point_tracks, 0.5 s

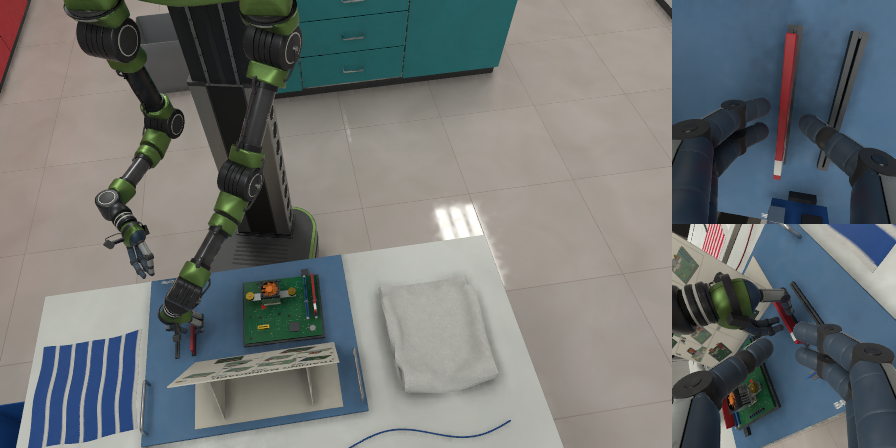R -555 140 1495, 35 93 10, -66 17 74, 16, tips 0 -17 145, 12 16 147, -12 16 147. L -443 320 1540, 14 54 83, -98 20 3, 24, tips 0 21 145, 12 -20 147, -12 -20 146. Base. Camera 2247, -3 -56 -83
0: (131.6, 232.6, 1.484)
1: (149.7, 269.7, 1.482)
2: (145.0, 270.9, 1.509)
3: (0.000, -0.017, 0.145)
4: (0.012, 0.016, 0.147)
5: (-0.012, 0.016, 0.147)
10: (173.6, 312.5, 1.441)
11: (182.6, 329.4, 1.541)
12: (196.4, 326.6, 1.540)
13: (0.000, 0.021, 0.145)
14: (0.012, -0.020, 0.147)
15: (-0.012, -0.020, 0.146)
base: (0.000, 0.000, 0.000)

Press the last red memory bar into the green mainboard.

0: (131.6, 232.6, 1.484)
1: (149.7, 269.7, 1.482)
2: (145.1, 270.9, 1.509)
5: (-0.012, 0.016, 0.146)
10: (173.5, 312.4, 1.440)
11: (183.8, 329.1, 1.540)
12: (194.7, 326.9, 1.539)
13: (0.000, 0.017, 0.145)
14: (0.012, -0.015, 0.147)
15: (-0.012, -0.015, 0.146)
